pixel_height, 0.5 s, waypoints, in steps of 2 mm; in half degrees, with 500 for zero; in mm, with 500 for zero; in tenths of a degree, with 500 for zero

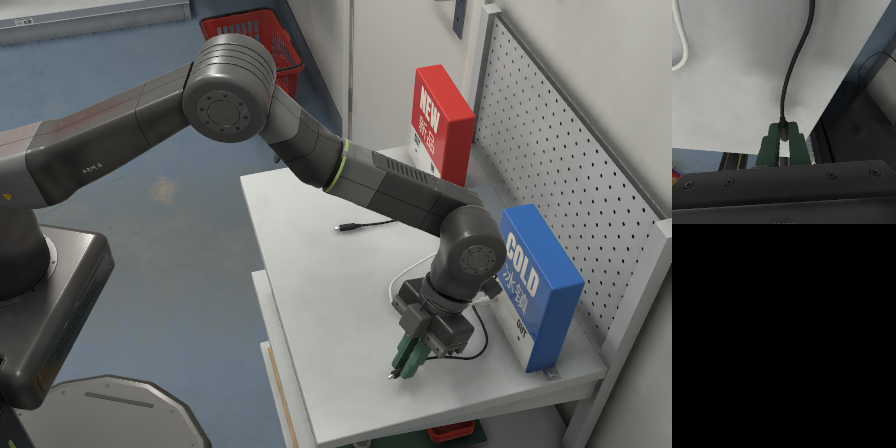R 100 942 632, -35 91 -22, 55 1 -84, 10. Base. Camera 1790, 0 72 70, 100 0 0

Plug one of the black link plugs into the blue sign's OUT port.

R417354430499431499490 B500500500
